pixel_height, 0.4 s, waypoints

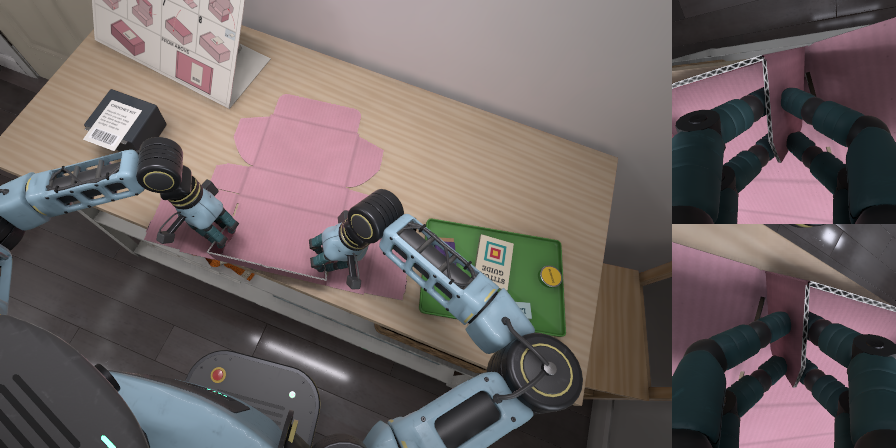R 27 801 253, -31 95 -2, -94 -31 -11, 0, tips 19 -2 128, 19 12 131, -19 11 132, -19 -5 131. L -186 799 301, 27 95 -17, -80 32 51, 0, tips 19 5 128, 19 -9 132, -19 -7 132, -19 9 131. Base. Camera 862, 5 92 38, 100 -6 0

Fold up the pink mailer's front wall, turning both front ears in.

R318259054499461511500t499499502i500493498m500491496r501508496 L228238055495539490501t499504503i500507499m501508496r501491495 B500500500
